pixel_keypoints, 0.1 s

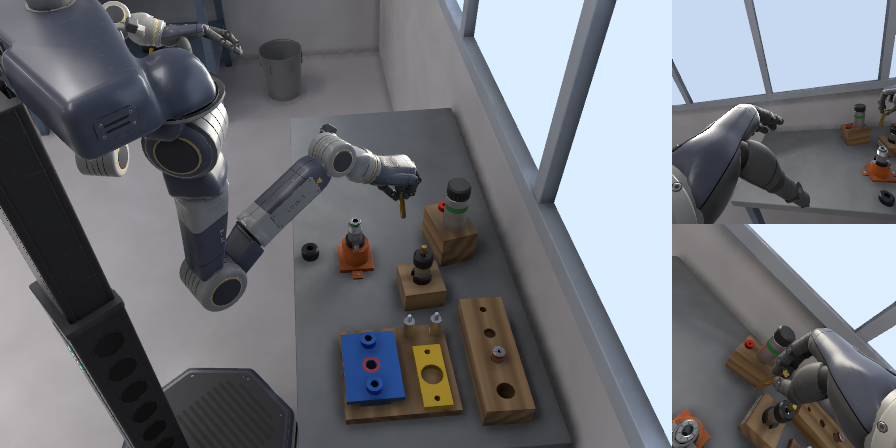R 132 -64 1251, 22 59 78, 88 -46 10, 1, tips 15 39 124, 24 53 125, 6 57 125, -10 42 56, -22 42 51. L -272 -362 1370, 60 74 31, -78 62 2, 96, tips 15 12 123, 21 -106 124, 4 -106 125, -13 -107 122, -28 -104 102. Base. Camera 1085, -3 -71 -71

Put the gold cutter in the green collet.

R534373511533441507540437507t500509497i499496499m500494497r500500500l500500500 L346197500362287500401240500 B500500500
